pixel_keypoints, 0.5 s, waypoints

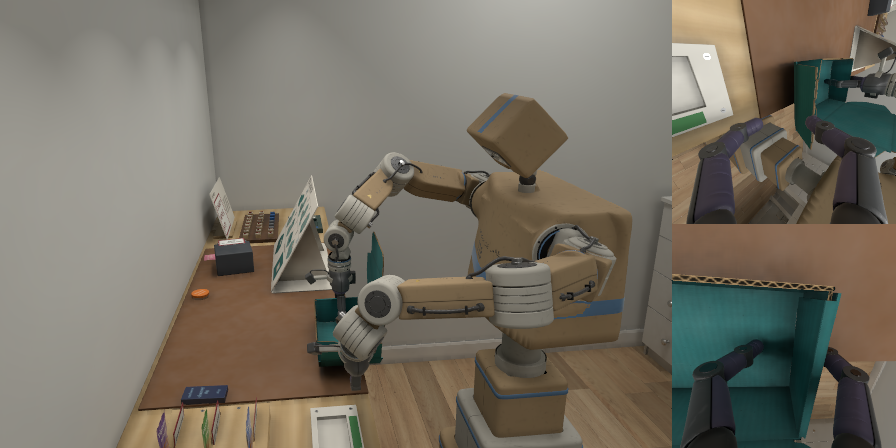R 11 247 1421, 2 93 37, -9 -37 92, 49, tips 0 -32 146, 0 33 147. L 33 275 1080, -2 43 90, -6 -90 43, 50, tips 0 34 146, 0 -33 146. Base. Camera 693, -3 -95 -30

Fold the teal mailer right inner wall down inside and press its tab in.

R503583501504655500502630506t500490502 L520717488515703491518761489t500500500i500500500 B500500500
